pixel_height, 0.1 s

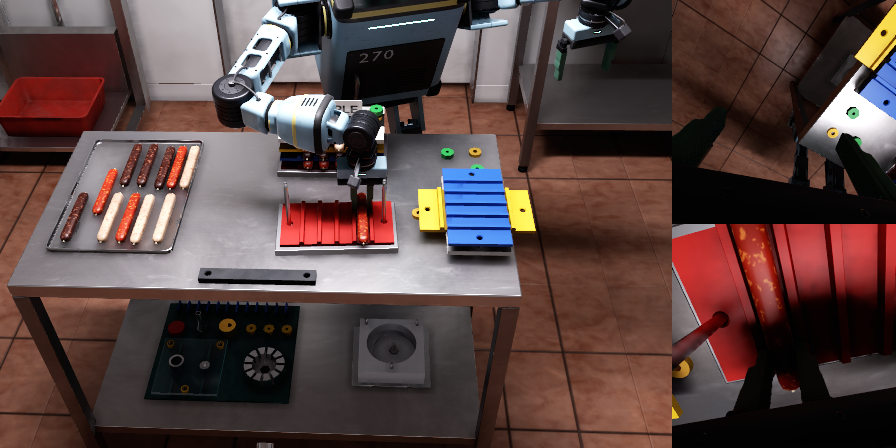R 25 1178 1318, -1 100 0, -100 -1 0, 23. L 533 937 1486, 0 100 -1, -96 0 -29, 110. Base. Camera 1228, -2 69 73, 100 3 0

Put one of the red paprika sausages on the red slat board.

R361201050500500500515 L581068292 B500500500
